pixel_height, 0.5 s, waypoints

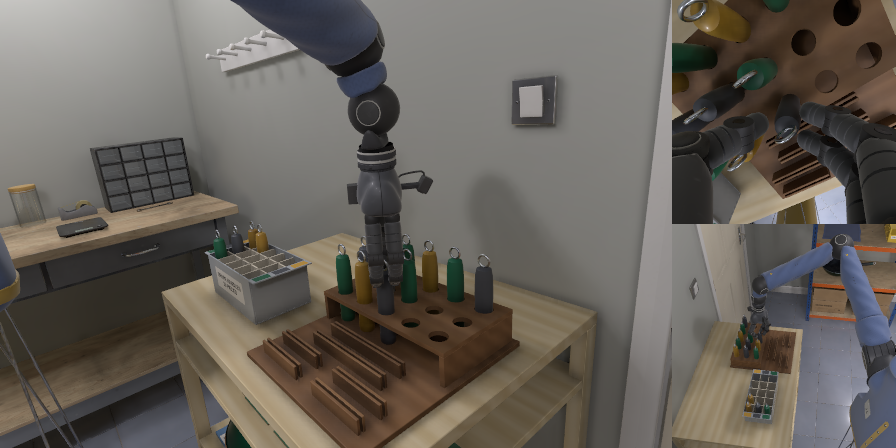R 54 281 659, 0 100 8, -2 8 -100, 29, tips 0 -27 176, 15 25 178, -15 25 178. Base. Camera 432, -3 28 96, 100 10 0

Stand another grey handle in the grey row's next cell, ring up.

R383274138500500500474t500505500i500490500m500489500 B500500500
